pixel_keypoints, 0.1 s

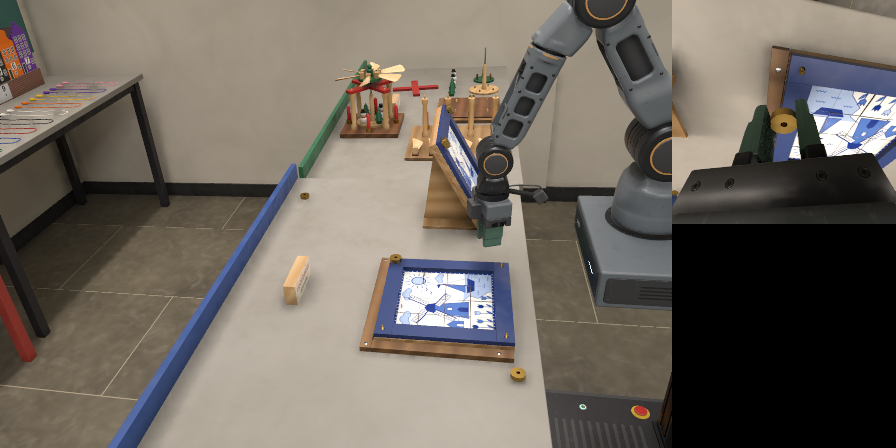R 333 27 1263, 8 86 50, 13 49 -86, 25. Base. Camera 775, -9 -86 -50

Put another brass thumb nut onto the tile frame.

R657447497650517488658523506 B500500500
